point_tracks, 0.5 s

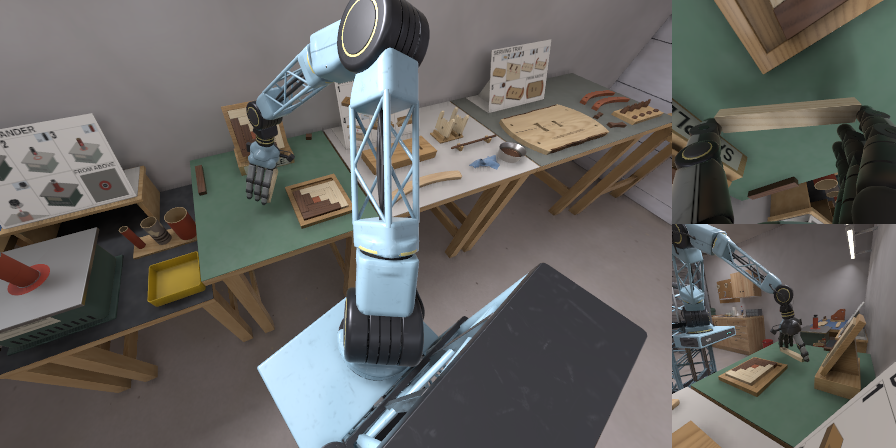R -273 -168 987, -20 61 77, -17 75 -64, 152, tips 0 -96 174, 30 100 173, 0 86 179, -30 86 180. Base. Camera 748, 0 -61 -79
0: (264.4, 154.5, 0.895)
1: (272.1, 166.3, 1.042)
2: (256.5, 194.7, 0.932)
3: (0.000, -0.096, 0.174)
4: (0.030, 0.100, 0.173)
5: (0.000, 0.086, 0.179)
6: (-0.030, 0.086, 0.180)
base: (0.000, 0.000, 0.000)

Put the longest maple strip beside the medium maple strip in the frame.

0: (295.9, 148.2, 0.918)
1: (314.6, 162.3, 1.053)
2: (276.6, 176.6, 0.996)
3: (0.000, -0.087, 0.178)
4: (0.030, 0.082, 0.181)
5: (0.000, 0.086, 0.180)
6: (-0.030, 0.085, 0.180)
